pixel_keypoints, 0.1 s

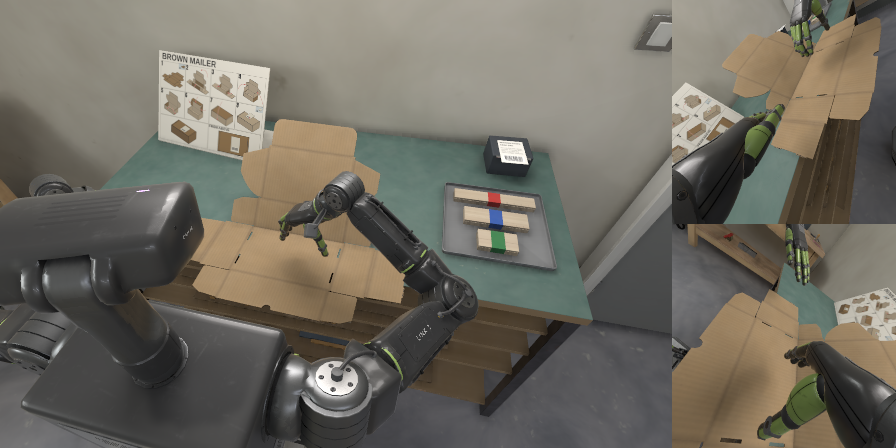R -78 47 891, 3 69 72, -88 -33 34, 96, tips 17 -12 123, 21 106 124, 4 106 125, -12 107 122, -29 105 102. L -465 22 915, 9 64 77, -84 46 -29, 28, tips 55 -104 74, 27 -141 100, 5 -153 102, -18 -145 97, -40 -121 88. Base. Camera 1564, -2 -68 -73

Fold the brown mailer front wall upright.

R462474501488540501448515501t499500500i500500500m500500500r500499500l501500500 L290463501305518501324505501t502500500i500497497m500500500r500500500l499498497 B477502500
